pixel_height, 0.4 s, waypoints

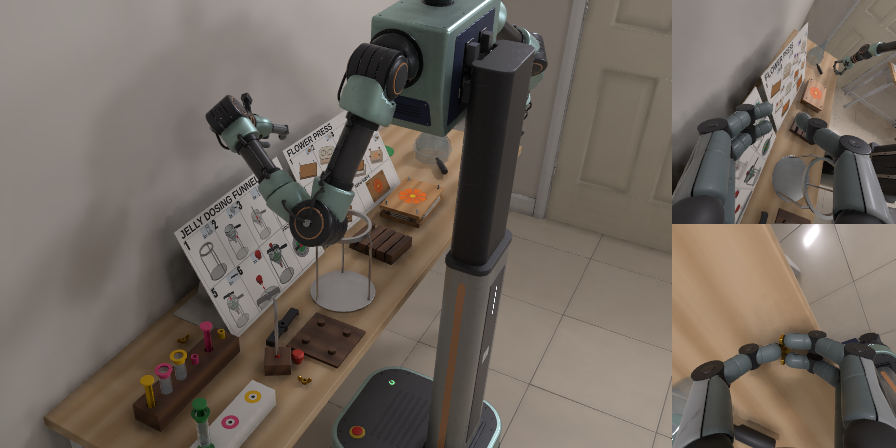R 541 1224 2187, -12 98 19, 52 22 -82, 3, tips 0 -12 130, 12 8 130, -12 8 130. L -148 841 1629, 35 59 73, 93 -34 -17, 25, tips 0 22 145, 12 -20 146, -12 -21 146. Base. Camera 1229, 0 56 83, 100 -1 0

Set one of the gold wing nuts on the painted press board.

R493159024500498500497t500505497i500496498m500496498 L272137388500500500501t500500500m500500500 B500500500
